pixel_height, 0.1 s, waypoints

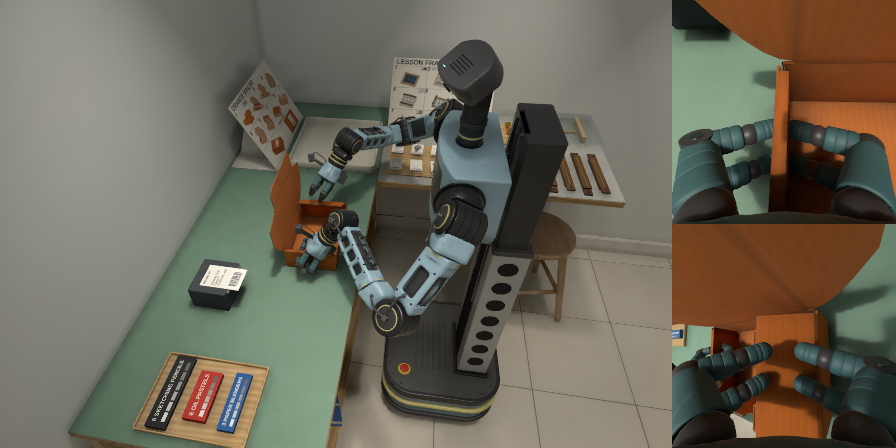R -98 926 1104, -53 76 -37, 14 51 85, 18, tips 19 -17 109, 19 17 109, -19 17 109, -19 -22 112. L -140 1009 902, -61 80 2, 12 7 99, 3, tips 19 9 106, 19 -10 107, -19 -10 108, -19 9 107. Base. Camera 1027, -2 68 73, 100 3 0

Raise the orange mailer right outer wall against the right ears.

R313199095532501500512t500494500i500506500m500506500r500496498 L300264010500502502497t500492493i500516485m500516485r500486487 B500500500
